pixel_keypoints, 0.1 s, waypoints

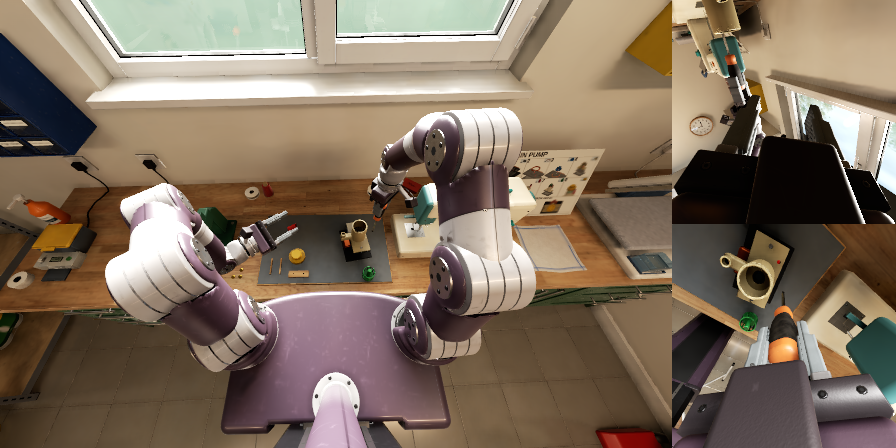R 149 -51 746, -1 50 87, 67 -64 38, 30. L -154 -3 732, 79 -49 38, -56 -83 9, 54. Base. Camera 889, 0 -52 -86

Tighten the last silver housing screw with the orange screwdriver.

R551446491543484498545477486 L419525500446483501458511500 B500499500
